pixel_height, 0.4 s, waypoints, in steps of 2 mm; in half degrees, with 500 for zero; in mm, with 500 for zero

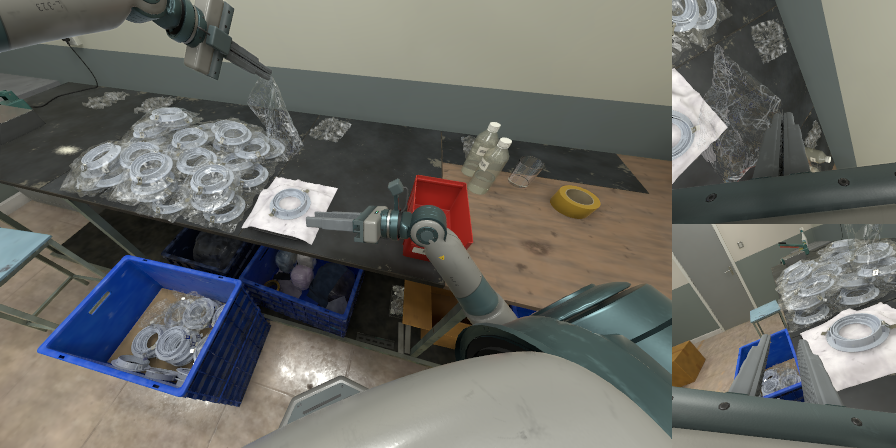R -50 442 386, -93 24 28, 36 48 80, 36. L -174 208 655, 50 62 61, 39 -79 48, 2. Camera 1505, 0 77 64, 100 0 0

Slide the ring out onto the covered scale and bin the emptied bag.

R284268476478490465500 L331070656501529499498
